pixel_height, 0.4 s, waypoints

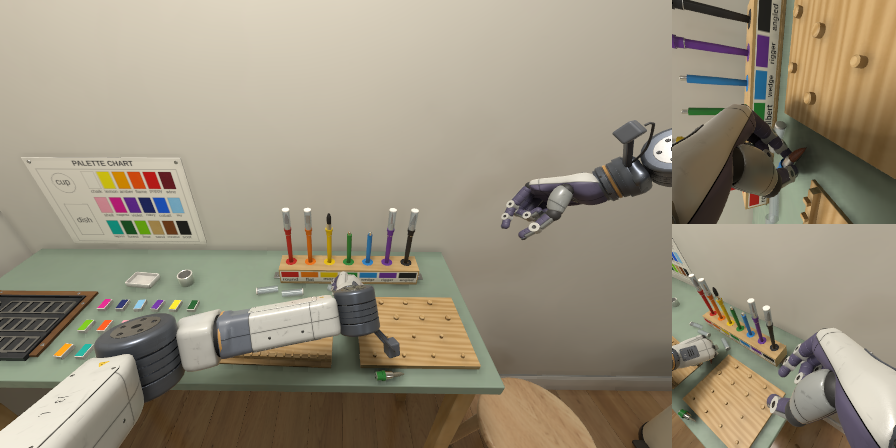R 339 296 442, -57 79 -25, -29 8 95, 13, tips 15 27 125, 15 67 126, 6 43 74, -10 40 66, -21 39 59. L 0 538 464, -51 79 33, -53 1 -85, 0, tips 15 -35 124, 16 -57 126, 6 -43 71, -10 -40 63, -21 -39 57. Base. Camera 557, 0 55 84, 100 0 0

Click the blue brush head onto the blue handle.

R515226262500500500501t500500500i500500500m500500500r500500500l500500500 L337293054501487474499t501493498i501509497m500500495r500500496l500499496 B500500500
